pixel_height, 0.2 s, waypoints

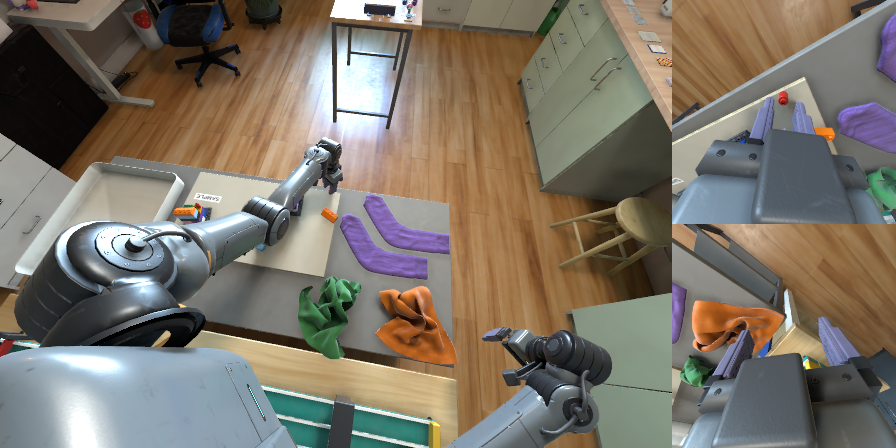R 422 716 -11, 0 100 0, 60 0 -80, 94. L -24 852 582, 0 100 0, 66 0 -75, 29. Base. Head 53 64. Camera 910, 0 90 44, 100 0 0

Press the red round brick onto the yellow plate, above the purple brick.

R505354195 L329187057500500500500 B500500500
